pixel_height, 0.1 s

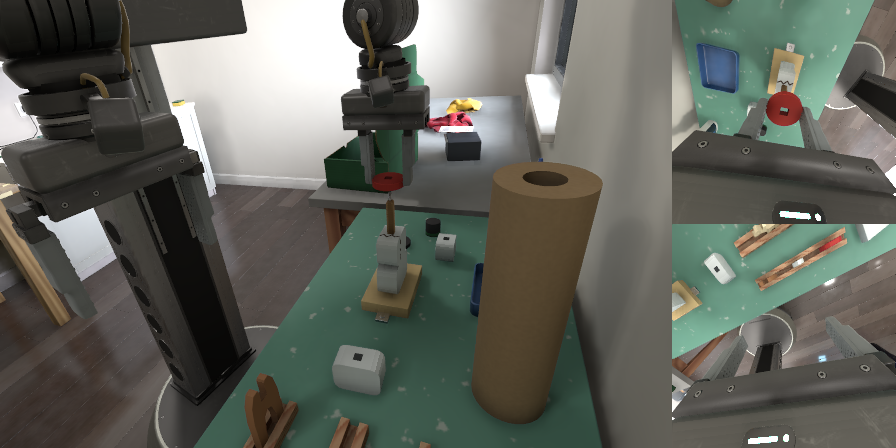R -186 170 276, 0 100 0, -58 0 -82, 110. L 57 204 513, 1 100 0, -93 1 37, 46. Base. Camera 422, -5 48 88, 99 10 0

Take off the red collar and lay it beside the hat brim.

R150261252 L382158239500500500490 B500500500
